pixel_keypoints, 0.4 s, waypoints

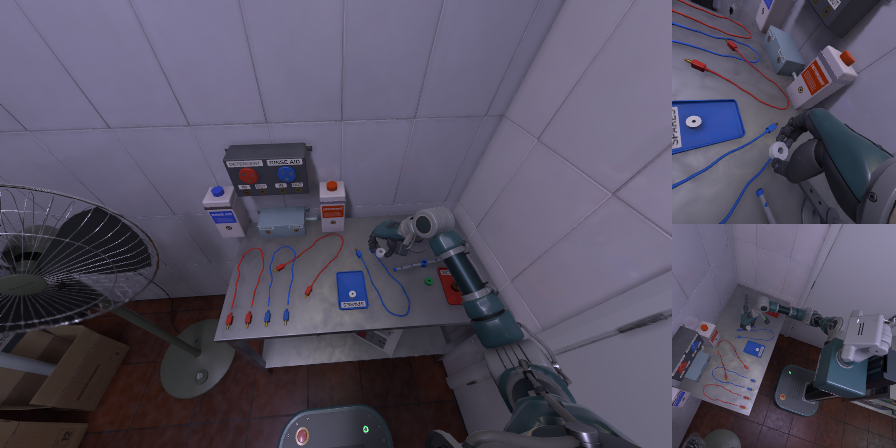R 145 86 720, 0 68 73, -74 -49 46, 22, tips 15 28 124, 24 66 125, 6 65 125, -10 41 57, -22 41 51. Base. Camera 679, 0 -67 -74

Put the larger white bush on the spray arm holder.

R582467526574512525571503523t501513497i499495499m500493497r499501499l500500500 B500500500
